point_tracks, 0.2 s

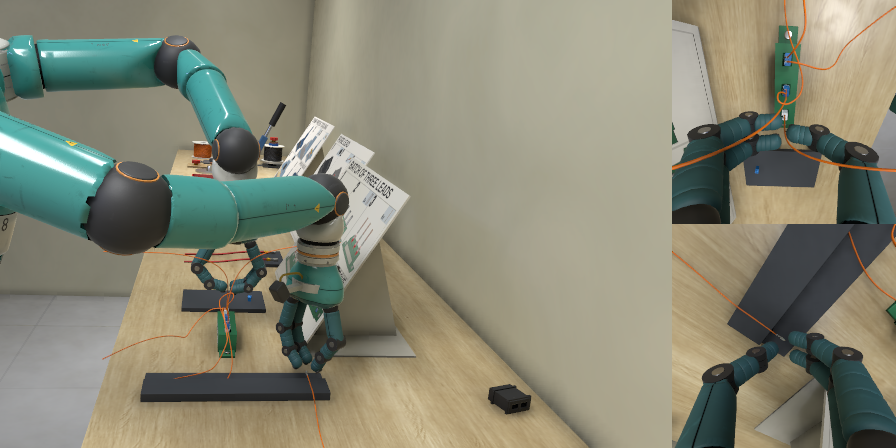R -38 194 958, -8 97 22, -78 -20 59, 11, tips 0 -15 145, 12 13 146, -12 13 147. L -177 112 1092, -9 97 23, -98 -5 -20, 3, tips 0 11 129, 12 -10 130, -12 -10 130. Base. Camera 435, 9 -97 -22
0: (314.8, 278.3, 0.932)
1: (316.6, 361.0, 0.949)
2: (300.4, 354.2, 0.967)
3: (0.000, -0.015, 0.145)
4: (0.012, 0.013, 0.146)
5: (-0.012, 0.013, 0.147)
10: (231.3, 220.4, 1.065)
11: (220.0, 291.0, 1.090)
12: (234.4, 291.3, 1.094)
13: (0.000, 0.011, 0.129)
14: (0.012, -0.010, 0.130)
15: (-0.012, -0.010, 0.130)
base: (0.000, 0.000, 0.000)

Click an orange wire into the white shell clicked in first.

0: (313.9, 284.5, 0.933)
1: (316.3, 366.9, 0.951)
2: (299.7, 359.8, 0.969)
4: (0.012, 0.013, 0.147)
5: (-0.012, 0.014, 0.147)
10: (231.3, 220.3, 1.065)
11: (221.1, 290.9, 1.090)
12: (233.4, 291.2, 1.094)
13: (0.000, 0.008, 0.129)
14: (0.012, -0.006, 0.130)
15: (-0.012, -0.005, 0.130)
